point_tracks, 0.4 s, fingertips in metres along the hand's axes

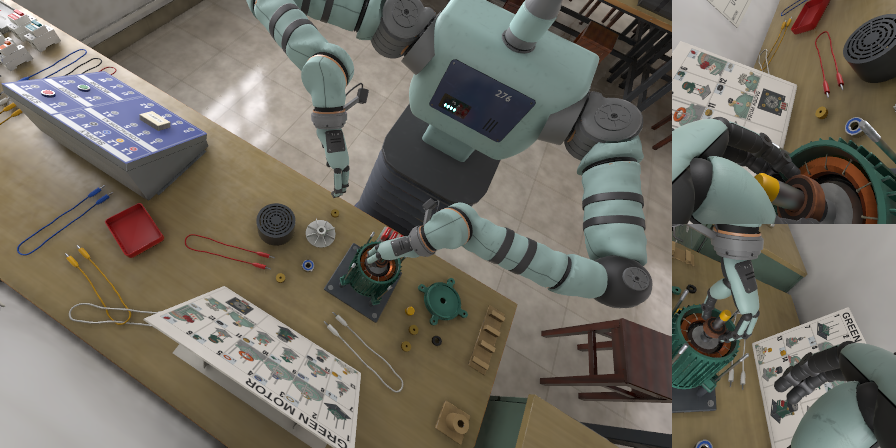R -5 -98 674, -15 43 89, 24 89 -39, 60, tips 13 3 105, 20 75 106, 5 76 105. L 108 84 756, -14 44 89, 96 -15 23, 29, tips 13 -18 104, 20 -61 105, 5 -60 105. Base. Camera 1659, 15 -43 -89
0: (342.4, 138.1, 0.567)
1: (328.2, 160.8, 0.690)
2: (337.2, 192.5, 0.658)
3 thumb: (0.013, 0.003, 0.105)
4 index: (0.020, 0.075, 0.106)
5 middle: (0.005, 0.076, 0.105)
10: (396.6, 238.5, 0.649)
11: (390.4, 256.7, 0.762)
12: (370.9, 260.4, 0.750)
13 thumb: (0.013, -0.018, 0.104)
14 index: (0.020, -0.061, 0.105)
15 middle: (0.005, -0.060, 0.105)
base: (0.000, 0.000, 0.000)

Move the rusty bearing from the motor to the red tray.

0: (342.3, 137.9, 0.567)
1: (328.1, 160.7, 0.690)
2: (337.2, 192.4, 0.658)
3 thumb: (0.013, 0.002, 0.104)
10: (406.3, 226.8, 0.600)
11: (395.1, 248.8, 0.710)
12: (380.6, 251.5, 0.702)
13 thumb: (0.013, -0.028, 0.102)
14 index: (0.020, -0.056, 0.104)
15 middle: (0.005, -0.056, 0.104)
